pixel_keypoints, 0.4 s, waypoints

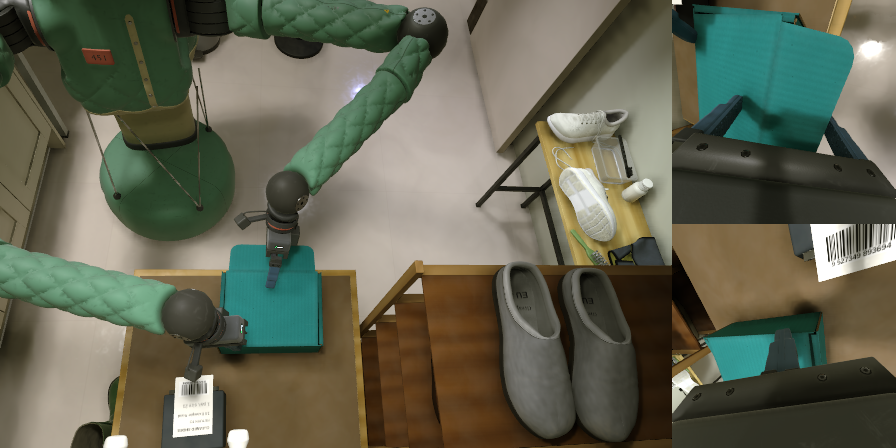R -213 256 975, 20 48 86, -98 12 16, 0. L -150 92 1064, -25 75 61, -9 -65 76, 110. Base. Camera 1133, 14 -42 -90

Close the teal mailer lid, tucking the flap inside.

R376653506405677505396678505 L444520458434548461434609464 B500500500
